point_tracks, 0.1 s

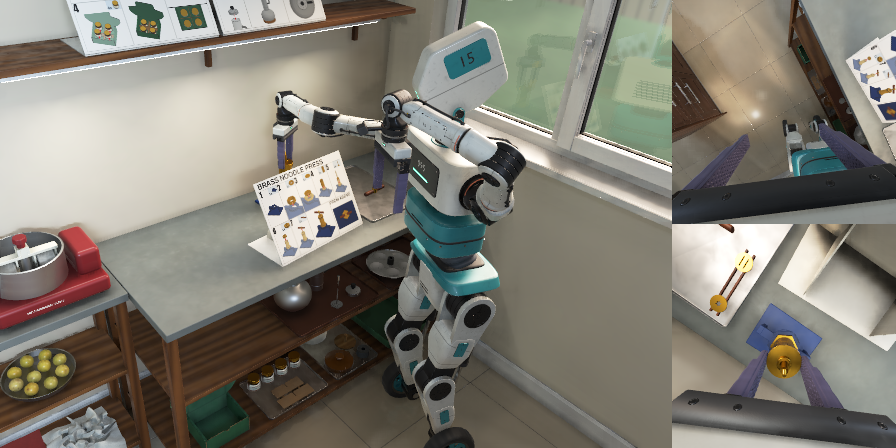R -200 -244 2361, -5 85 52, -36 47 -80, 59. L 138 -76 1602, -5 85 53, -33 -51 79, 128. Base. Camera 1222, 5 -85 -52
0: (284.5, 133.0, 2.298)
1: (288.6, 157.3, 2.393)
2: (280.0, 165.2, 2.329)
10: (390.7, 154.1, 1.539)
11: (375.8, 182.2, 1.661)
12: (397.7, 208.4, 1.543)
base: (0.000, 0.000, 0.000)

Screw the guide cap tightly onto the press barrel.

0: (284.4, 133.0, 2.298)
1: (291.3, 157.4, 2.393)
2: (277.2, 165.1, 2.329)
